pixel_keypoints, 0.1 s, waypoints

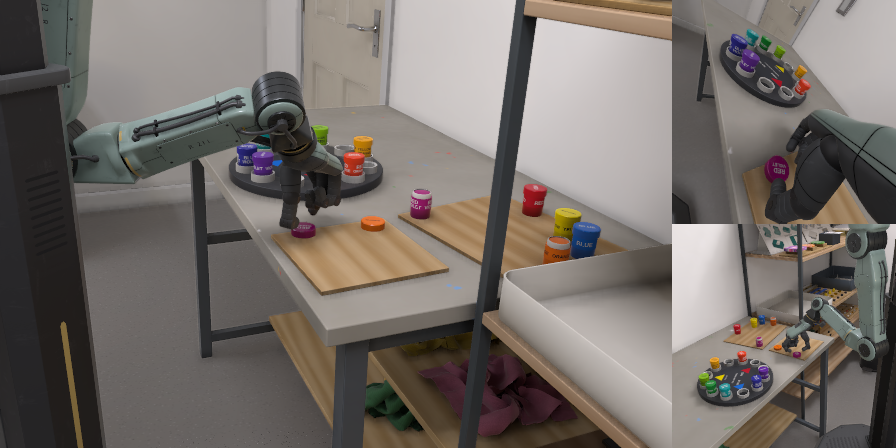R -54 -5 1154, -4 92 39, 44 -34 83, 31, tips 21 21 131, 22 91 132, 8 53 89, -13 48 79. Base. Camera 1273, 3 -92 -39

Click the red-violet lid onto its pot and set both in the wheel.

R469409507461517504476500507t500500500i500500500m500500500r500500500 B500500500
